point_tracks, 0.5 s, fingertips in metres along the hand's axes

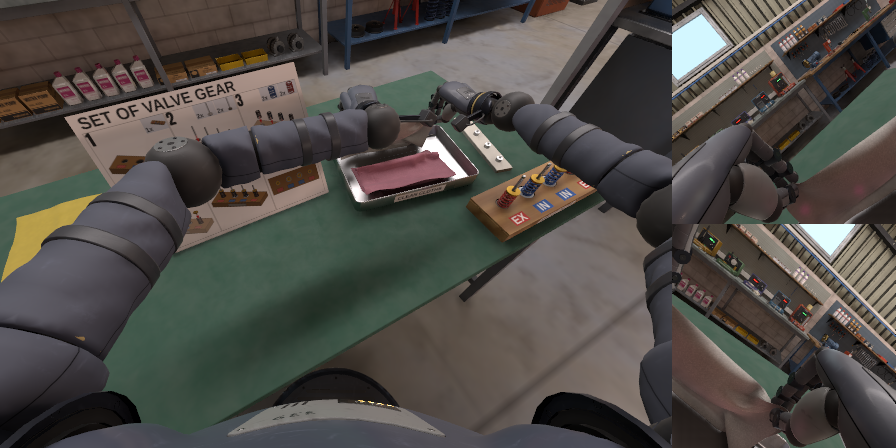R 251 -290 724, -23 11 97, -38 -92 2, 0, tips 15 34 124, 20 49 125, 4 49 125, -12 47 122, -28 49 110. L 60 -258 667, -8 7 99, 12 99 -6, 0, tips 16 -34 124, 22 -48 125, 5 -46 125, -12 -47 121, -28 -49 109. Base. Head 0 55. Camera 539, 0 -57 -82
0: (459.7, 87.1, 0.608)
1: (430.9, 117.4, 0.724)
2: (428.0, 110.5, 0.724)
3 thumb: (0.015, 0.034, 0.124)
4 index: (0.020, 0.049, 0.125)
5 middle: (0.004, 0.049, 0.125)
6 ring: (-0.012, 0.047, 0.122)
7 little: (-0.028, 0.049, 0.110)
10: (369.5, 90.8, 0.547)
11: (360.1, 121.8, 0.666)
12: (359.1, 114.0, 0.667)
13 thumb: (0.016, -0.034, 0.124)
14 index: (0.022, -0.048, 0.125)
15 middle: (0.005, -0.046, 0.125)
16 ring: (-0.012, -0.047, 0.121)
17 little: (-0.028, -0.049, 0.109)
base: (0.000, 0.000, 0.000)
head: (0.002, 0.960)

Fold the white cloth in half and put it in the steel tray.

0: (462.4, 88.8, 0.602)
1: (433.3, 119.6, 0.717)
2: (430.3, 112.7, 0.718)
3 thumb: (0.017, 0.049, 0.119)
4 index: (0.020, 0.038, 0.121)
5 middle: (0.005, 0.045, 0.123)
7 little: (-0.027, 0.049, 0.110)
10: (371.8, 92.7, 0.541)
11: (362.0, 124.4, 0.659)
12: (360.9, 116.5, 0.661)
13 thumb: (0.017, -0.049, 0.119)
14 index: (0.020, -0.038, 0.120)
15 middle: (0.004, -0.043, 0.123)
head: (0.004, 0.959)
